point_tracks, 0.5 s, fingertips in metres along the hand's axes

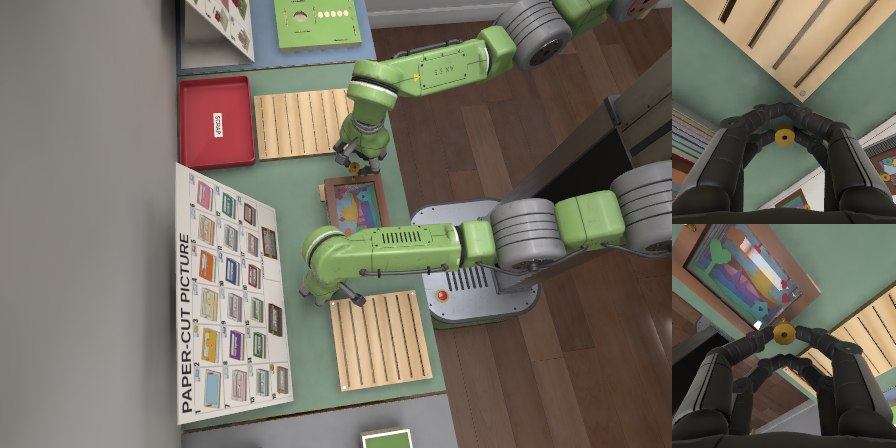R 51 -136 923, -4 34 94, -83 -54 16, 18, tips 19 -16 146, 18 18 146, -18 6 145, -18 -4 146. L -23 136 936, -5 34 94, -68 68 -28, 0, tips 18 6 145, 18 -5 145, -18 -16 146, -18 19 146. Base. Camera 941, 5 -34 -94
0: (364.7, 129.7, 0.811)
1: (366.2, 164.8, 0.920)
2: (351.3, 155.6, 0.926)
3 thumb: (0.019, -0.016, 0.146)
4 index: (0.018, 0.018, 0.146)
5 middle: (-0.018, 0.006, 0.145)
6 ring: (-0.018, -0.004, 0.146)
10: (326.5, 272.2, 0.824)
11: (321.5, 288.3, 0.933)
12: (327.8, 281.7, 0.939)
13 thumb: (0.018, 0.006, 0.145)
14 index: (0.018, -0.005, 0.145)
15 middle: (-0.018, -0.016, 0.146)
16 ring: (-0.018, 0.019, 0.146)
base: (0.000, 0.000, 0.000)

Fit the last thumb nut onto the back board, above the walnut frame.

0: (364.8, 129.6, 0.811)
1: (363.4, 163.0, 0.921)
2: (354.2, 157.3, 0.925)
3 thumb: (0.019, -0.002, 0.140)
4 index: (0.019, -0.003, 0.137)
5 middle: (-0.018, -0.014, 0.135)
6 ring: (-0.018, 0.014, 0.135)
10: (326.8, 269.8, 0.807)
11: (321.7, 286.4, 0.916)
12: (328.0, 279.7, 0.922)
13 thumb: (0.018, -0.006, 0.139)
14 index: (0.018, 0.014, 0.135)
15 middle: (-0.018, 0.004, 0.136)
16 ring: (-0.018, -0.002, 0.137)
